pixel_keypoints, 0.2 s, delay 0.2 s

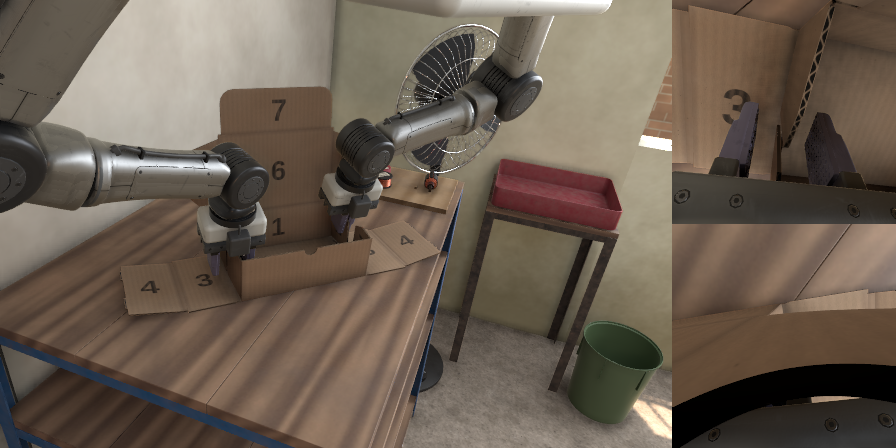R 9 -5 934, -22 68 70, 90 -15 42, 2. L -174 58 820, -19 73 66, 90 -14 41, 42. Base. Camera 1329, 8 -88 -47

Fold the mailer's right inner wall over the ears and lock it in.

R520423500500496502508494499 L397469500408548497379555503 B500500500
